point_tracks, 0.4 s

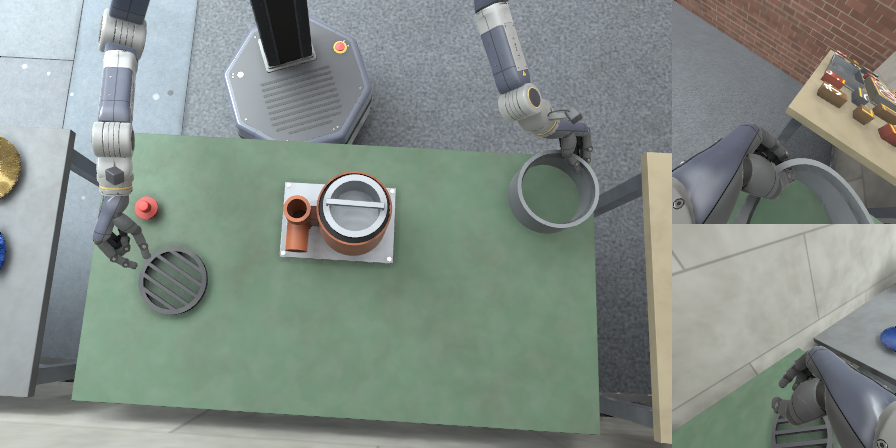R -395 68 1101, 51 74 44, -78 61 -11, 6, tips 15 31 125, 15 62 125, 6 44 75, -10 40 66, -22 39 60. L 555 -133 1255, 37 84 40, -79 51 -34, 4, tips 15 -36 124, 20 -53 125, 4 -56 125, -12 -57 121, -28 -51 109. Base. Camera 1308, -1 -19 -98
0: (94.4, 212.3, 1.048)
1: (142.2, 253.1, 1.102)
2: (131.3, 261.3, 1.099)
3: (0.015, 0.031, 0.125)
4: (0.015, 0.062, 0.125)
5: (0.006, 0.044, 0.075)
6: (-0.010, 0.040, 0.066)
7: (-0.022, 0.039, 0.060)
10: (568.7, 116.3, 1.207)
11: (576.0, 167.2, 1.251)
12: (582.7, 162.2, 1.259)
13: (0.015, -0.036, 0.124)
14: (0.020, -0.053, 0.125)
15: (0.004, -0.056, 0.125)
16: (-0.012, -0.057, 0.121)
17: (-0.028, -0.051, 0.109)
base: (0.000, 0.000, 0.000)

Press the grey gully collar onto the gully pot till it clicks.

0: (111.4, 203.4, 1.029)
1: (163.0, 239.7, 1.091)
2: (153.1, 249.3, 1.087)
5: (0.006, 0.044, 0.074)
7: (-0.021, 0.039, 0.060)
10: (560.6, 112.4, 1.165)
11: (564.7, 166.2, 1.209)
12: (571.0, 162.6, 1.216)
13: (0.025, -0.080, 0.097)
14: (0.019, -0.029, 0.112)
15: (0.005, -0.042, 0.118)
16: (-0.012, -0.052, 0.119)
17: (-0.027, -0.050, 0.108)
